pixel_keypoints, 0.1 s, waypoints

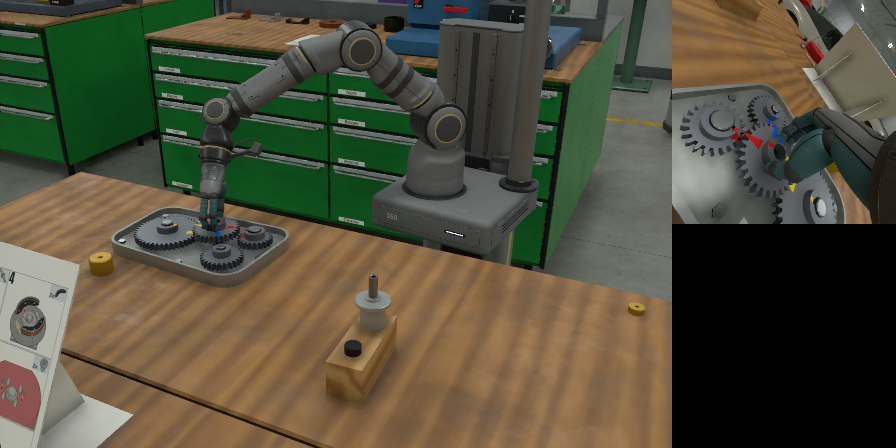R -243 -6 1411, 1 90 43, -20 43 -88, 32, tips 12 17 104, 18 62 105, 3 62 105. Base. Camera 669, -1 -90 -43

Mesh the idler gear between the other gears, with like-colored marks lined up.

R375420504384496499378508508t502528490i499481495m501491497 B500499500
